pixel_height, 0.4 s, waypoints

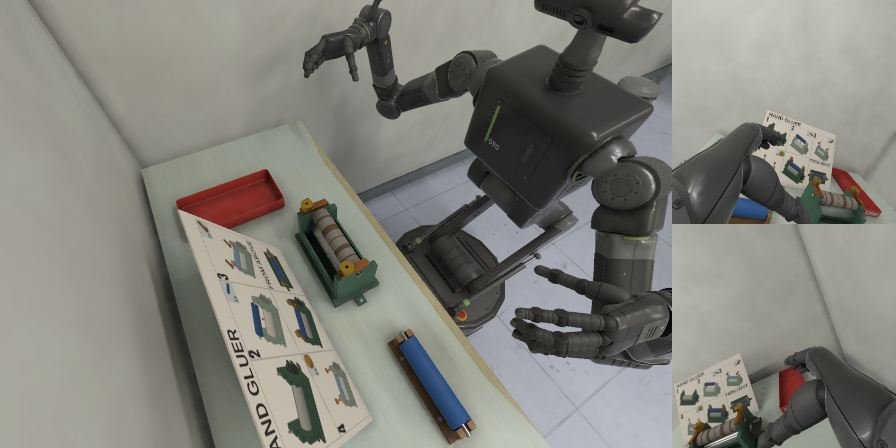R 0 403 742, -7 38 -92, -98 -19 -1, 96, tips 15 -12 123, 21 106 124, 4 106 125, -13 107 122, -28 104 102. L 287 399 168, -75 38 54, 65 28 71, 96, tips 15 12 123, 21 -106 124, 4 -106 125, -13 -107 122, -28 -104 102. Base. Camera 681, 2 82 58, 100 -2 0

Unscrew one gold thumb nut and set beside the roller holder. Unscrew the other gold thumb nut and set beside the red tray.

R331071278 L535293281 B523470520
